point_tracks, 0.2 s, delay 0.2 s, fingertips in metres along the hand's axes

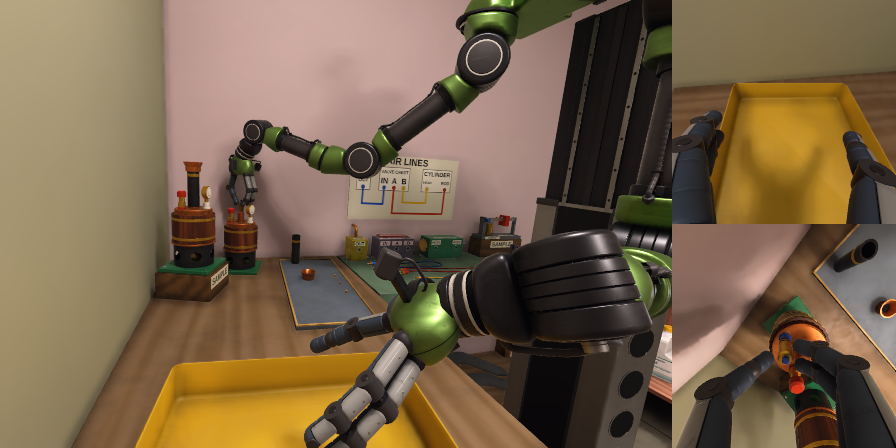R -316 -77 1094, -6 98 18, 89 14 -44, 21, tips 0 -20 146, 12 18 147, -12 18 146. L -11 156 327, -85 53 1, -9 -15 98, 126, tips 0 75 145, 12 -74 147, -12 -74 147. Base. Camera 361, 6 -98 -18
0: (240.4, 163.3, 1.072)
1: (235.3, 199.3, 1.103)
2: (244.6, 200.6, 1.085)
3 thumb: (0.000, -0.020, 0.146)
4 index: (0.012, 0.018, 0.147)
5 middle: (-0.012, 0.018, 0.146)
10: (426.8, 316.5, 0.326)
11: (320.6, 342.7, 0.398)
12: (329.3, 439.5, 0.255)
13 thumb: (0.000, 0.075, 0.145)
14 index: (0.012, -0.074, 0.147)
15 middle: (-0.012, -0.074, 0.147)
base: (0.000, 0.000, 0.000)

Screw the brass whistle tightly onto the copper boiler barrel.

0: (240.3, 165.4, 1.074)
1: (237.0, 201.5, 1.101)
2: (242.9, 202.3, 1.090)
3 thumb: (0.000, -0.013, 0.146)
4 index: (0.012, 0.008, 0.147)
5 middle: (-0.012, 0.012, 0.147)
10: (427.1, 316.5, 0.326)
11: (320.9, 342.6, 0.398)
12: (329.7, 439.5, 0.255)
